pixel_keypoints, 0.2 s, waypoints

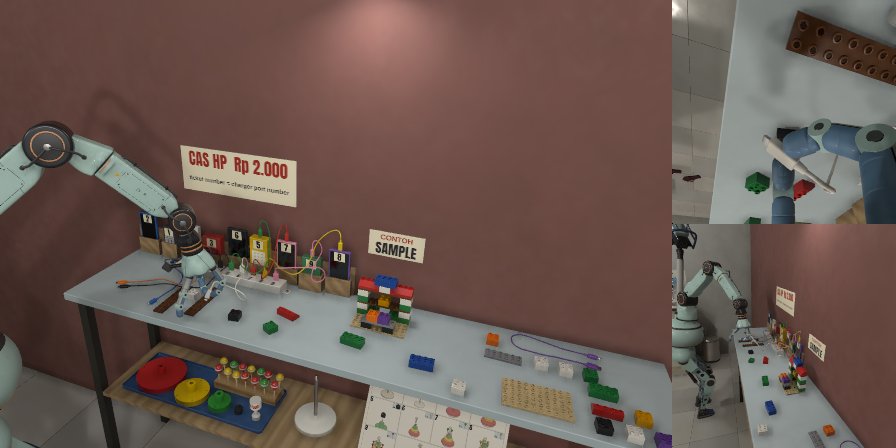R -366 210 1391, 19 90 40, 51 -44 74, 71, tips 0 -106 129, 11 2 128, -12 6 133. Base. Camera 829, 4 -92 -39

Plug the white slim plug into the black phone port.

R361572509362639501380620497i495501498m506498495 B500500500
